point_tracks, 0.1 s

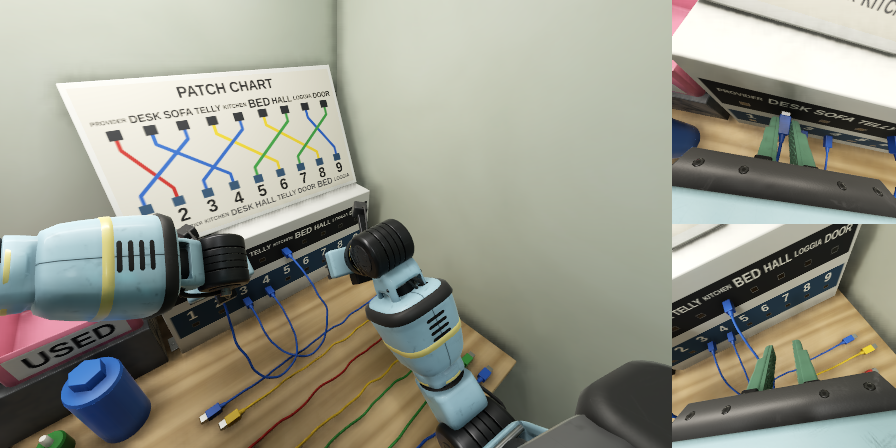R 11 88 612, -27 25 93, 92 -21 33, 25. L -247 125 580, -41 33 85, 79 -34 51, 15. Base. Head -22 34. Camera 603, 0 -83 -56
0: (359.8, 255.7, 0.500)
1: (330.5, 266.4, 0.604)
2: (349.5, 261.1, 0.619)
10: (217.6, 273.5, 0.478)
11: (222.7, 280.5, 0.589)
12: (205.5, 288.2, 0.571)
base: (0.000, 0.000, 0.000)
head: (-0.380, 0.592)

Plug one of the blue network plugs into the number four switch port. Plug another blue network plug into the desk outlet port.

0: (359.5, 255.5, 0.501)
1: (330.2, 266.3, 0.605)
2: (349.3, 261.0, 0.620)
10: (216.3, 272.4, 0.481)
11: (217.8, 280.8, 0.588)
12: (208.0, 285.2, 0.578)
